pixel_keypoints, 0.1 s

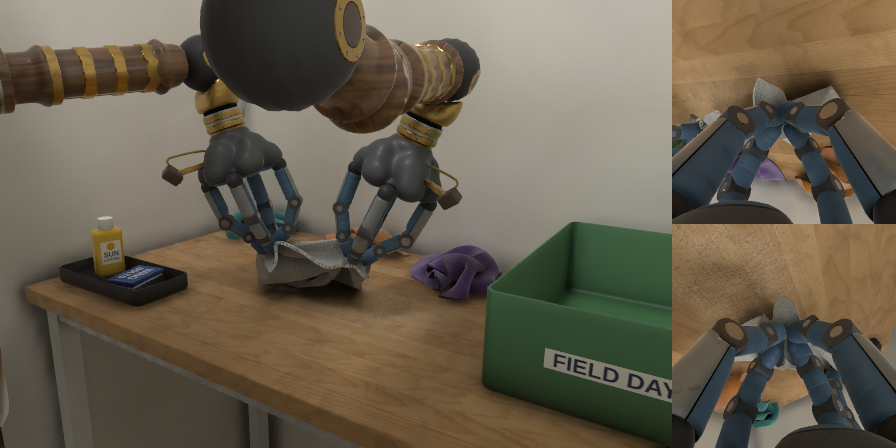R 36 40 832, -40 86 31, -89 -45 11, 4, tips 0 -11 178, 14 3 179, 4 13 178, -15 1 179. L -108 28 877, 30 94 18, -95 29 12, 5, tips 0 7 178, 5 -5 178, 0 -18 173, -17 -4 178. Base. Camera 339, 0 -97 -25

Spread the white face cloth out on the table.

R558432500530543501518534500t500523485i466497476m496469477r534500475 L405416500425528500436523500t500480486i468505475m500517489r531505479 B500500500
